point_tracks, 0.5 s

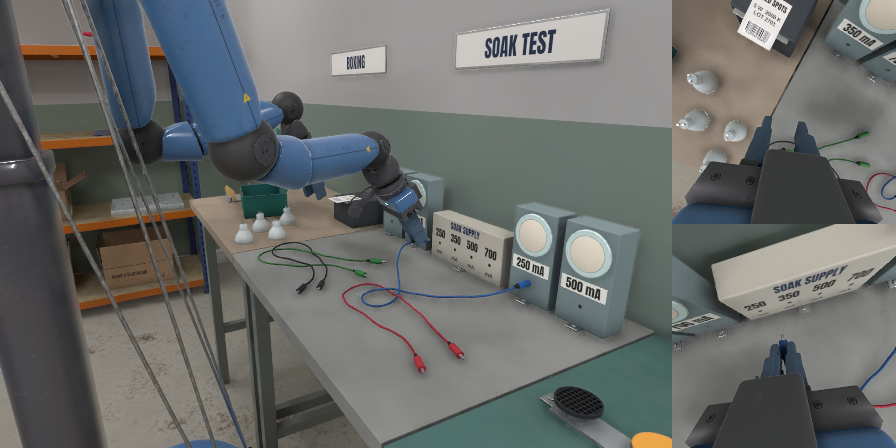R 177 26 984, 49 77 42, 35 27 -90, 10. L -54 -81 1151, 26 82 50, 70 20 -69, 34. Base. Camera 392, -2 -96 -29
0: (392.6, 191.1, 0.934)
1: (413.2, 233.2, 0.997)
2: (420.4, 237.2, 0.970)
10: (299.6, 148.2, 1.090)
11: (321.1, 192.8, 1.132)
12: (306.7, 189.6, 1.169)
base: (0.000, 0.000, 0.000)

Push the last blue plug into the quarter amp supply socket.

0: (401.9, 199.4, 0.971)
1: (420.4, 239.3, 1.035)
2: (425.8, 241.9, 1.018)
10: (299.1, 148.3, 1.091)
11: (320.7, 193.1, 1.130)
12: (307.4, 189.7, 1.170)
